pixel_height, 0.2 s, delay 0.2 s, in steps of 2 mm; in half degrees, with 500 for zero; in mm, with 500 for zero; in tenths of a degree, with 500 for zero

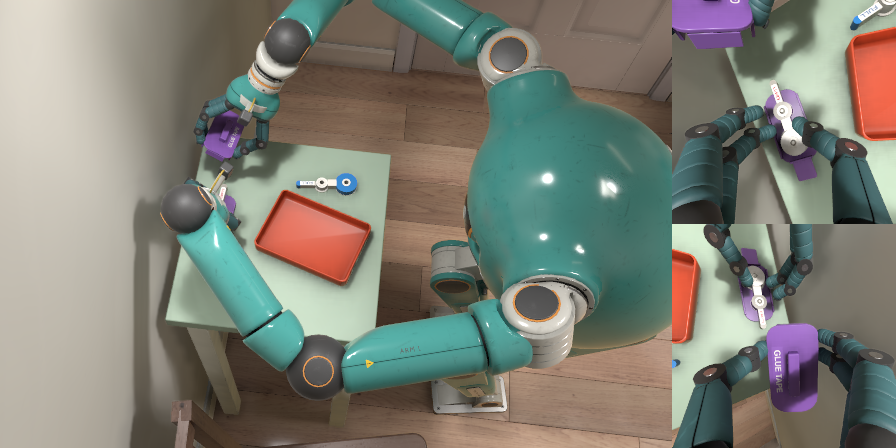R -155 1158 724, -47 83 -30, -87 -40 28, 49, tips 0 -24 145, 12 42 147, -12 42 147. L -172 1207 625, 5 88 47, 82 23 -52, 24, tips 0 17 145, 12 -31 146, -12 -16 146. Base. Camera 2059, 3 90 44, 100 -3 0

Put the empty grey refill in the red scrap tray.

R225144450500500500485t500523491i500482498m500482498 L216211413500500500501t500500500i500500500m500500500 B500500500
